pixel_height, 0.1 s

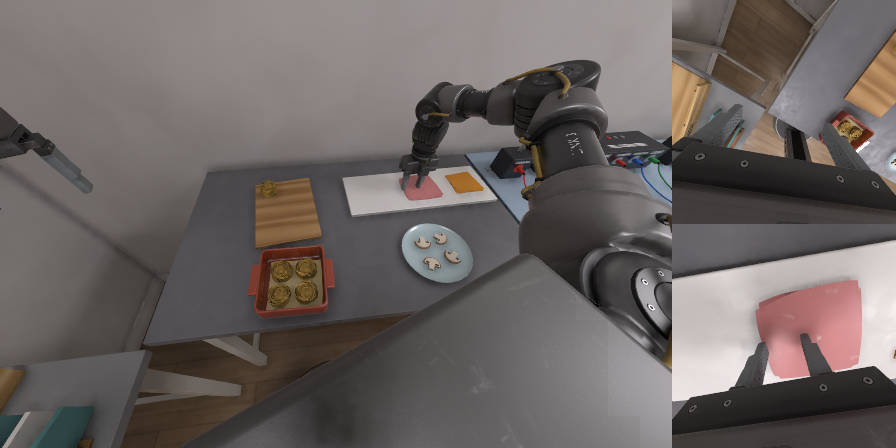R 268 541 605, 0 100 1, 97 0 23, 46. L -470 248 253, 0 100 0, 90 0 44, 110. Base. Head -26 52. Camera 570, 0 78 62, 100 0 0

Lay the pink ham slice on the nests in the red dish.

R410185027499500500493 L036195322 B500500500
